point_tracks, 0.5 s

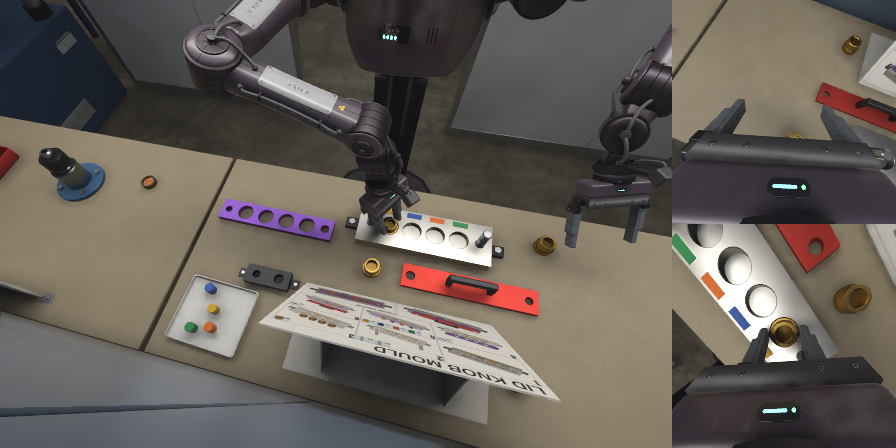R 130 -4 810, 24 62 75, -72 63 -30, 45. L 534 29 673, 8 94 34, -100 8 0, 110. Base. Camera 767, -4 -47 -88
0: (381.9, 186.9, 0.720)
1: (397.4, 213.1, 0.820)
2: (379.5, 230.0, 0.800)
10: (611.9, 179.2, 0.632)
11: (567.5, 240.1, 0.674)
12: (631.9, 234.8, 0.673)
base: (0.000, 0.000, 0.000)

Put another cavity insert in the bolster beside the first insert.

0: (378.3, 190.3, 0.685)
1: (398.1, 219.1, 0.781)
2: (370.2, 237.6, 0.762)
10: (612.0, 179.1, 0.632)
11: (567.6, 240.1, 0.673)
12: (632.0, 234.8, 0.673)
